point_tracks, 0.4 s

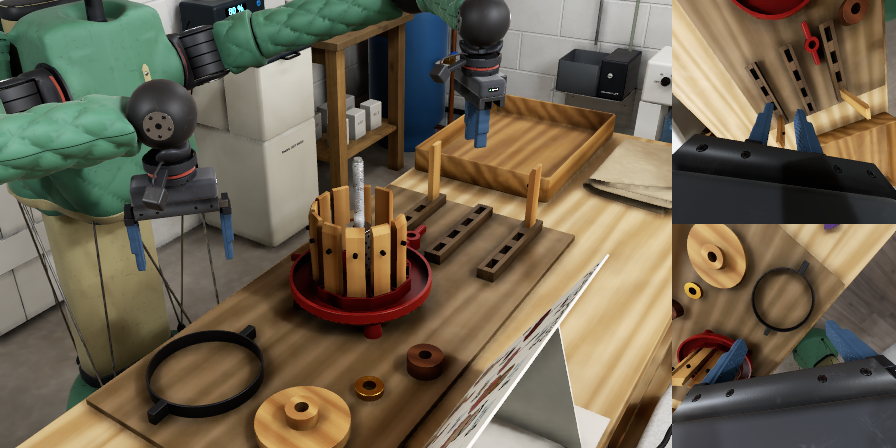R -212 43 1027, 4 87 49, -98 13 -15, 110. L 250 -157 1313, 4 87 50, -26 -47 84, 30. Camera 1629, -3 -87 -49
0: (171.6, 176.3, 0.968)
1: (230.6, 247.5, 1.037)
2: (136.8, 259.7, 1.017)
10: (478.7, 70.7, 1.254)
11: (468.9, 130.6, 1.334)
12: (480.6, 140.9, 1.292)

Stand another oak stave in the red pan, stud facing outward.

0: (172.5, 176.2, 0.968)
1: (231.3, 247.4, 1.037)
2: (137.6, 259.6, 1.017)
10: (529.1, 69.1, 1.300)
11: (511.7, 128.5, 1.376)
12: (534.8, 135.4, 1.344)
